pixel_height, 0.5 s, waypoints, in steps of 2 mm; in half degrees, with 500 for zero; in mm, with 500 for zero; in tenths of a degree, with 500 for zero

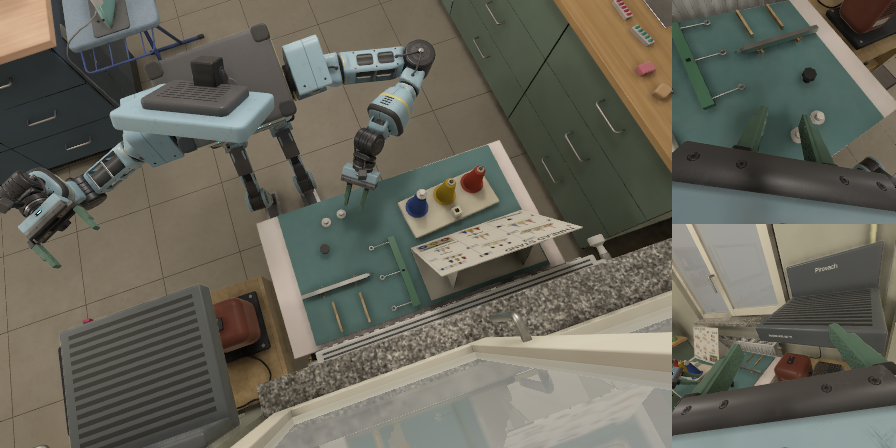R -681 819 217, 75 7 -66, -66 2 -75, 110. L -29 1152 422, -25 68 -69, -93 2 36, 40. Base. Camera 2037, -7 95 29, 100 7 0

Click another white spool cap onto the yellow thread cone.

R073243609 L327214415503542500500 B500500500
